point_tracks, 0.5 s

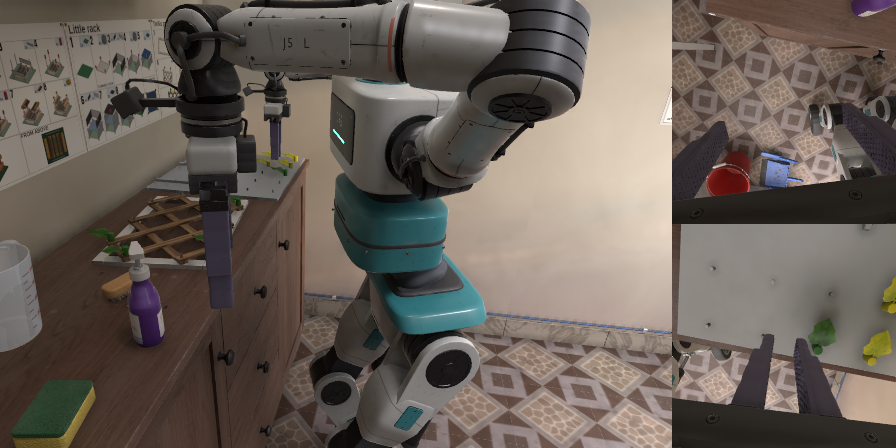R -191 -222 1493, -5 91 42, 7 -41 91, 23. L -139 50 573, -4 91 42, -20 -42 88, 128. Base. Camera 529, 4 -91 -42
0: (274.6, 115.6, 1.443)
1: (273.6, 155.3, 1.473)
2: (276.2, 151.6, 1.513)
10: (214.6, 170.7, 0.522)
11: (222.2, 237.2, 0.638)
12: (220.6, 298.2, 0.507)
base: (0.000, 0.000, 0.000)

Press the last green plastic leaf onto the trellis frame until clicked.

0: (286.6, 118.6, 1.497)
1: (285.2, 156.8, 1.529)
2: (288.2, 153.1, 1.567)
10: (214.6, 170.5, 0.522)
11: (222.1, 237.2, 0.638)
12: (220.6, 298.1, 0.507)
